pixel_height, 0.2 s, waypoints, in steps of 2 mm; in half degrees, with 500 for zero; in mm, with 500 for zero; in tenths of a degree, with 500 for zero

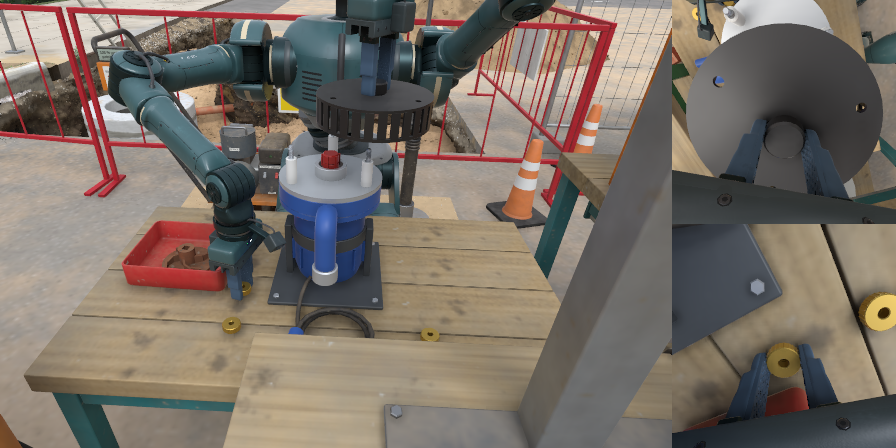R -160 522 606, -1 100 0, -30 0 -95, 29. L 65 164 662, 0 100 0, 58 0 82, 35. Base. Camera 1260, 1 53 85, 100 -3 0

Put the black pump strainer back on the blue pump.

R240278378500500500472 L339085545500500501465 B500500500
